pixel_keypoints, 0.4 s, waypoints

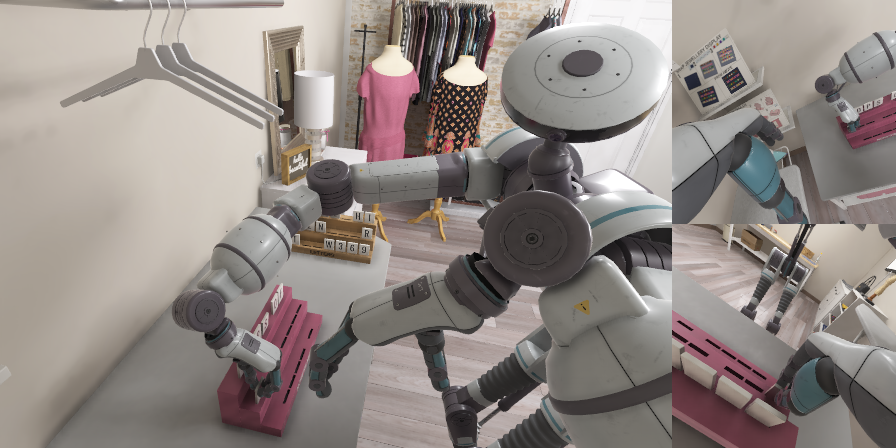R -176 367 891, -9 85 52, 98 16 -9, 1, tips 22 47 154, 29 69 154, 6 67 154. L 58 188 476, -4 86 51, 100 5 0, 119, tips 21 14 152, 30 -130 154, 6 -130 154. Base. Camera 894, 5 -86 -50

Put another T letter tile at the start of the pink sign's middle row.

R422684502419736502425737503t500499500i500501500m500501500 L556616500t500500500 B500500500
